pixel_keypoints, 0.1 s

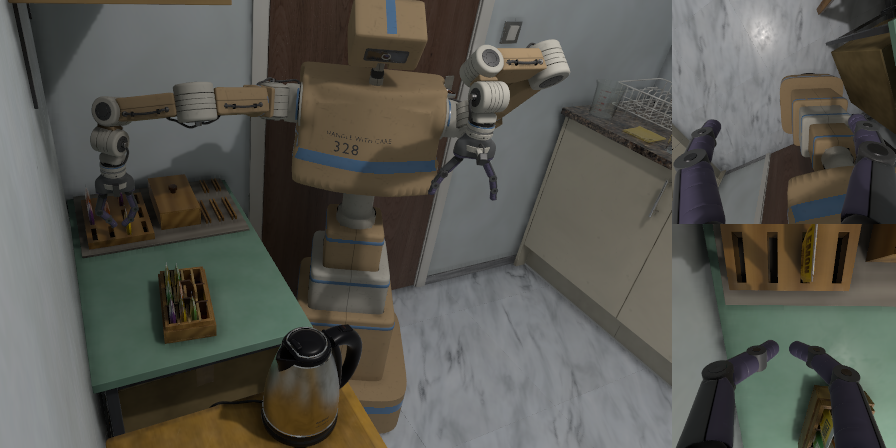R -570 -5 1416, -13 82 55, 91 -12 40, 10, tips 0 -13 146, 0 13 147. L 303 -76 1280, -10 83 54, -99 -9 -5, 126, tips 0 75 146, 0 -74 147. Base. Camera 937, 10 -83 -54

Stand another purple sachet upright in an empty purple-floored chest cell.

R270425521270484522279481520i500500500 L637383500595447500655455500 B500500500
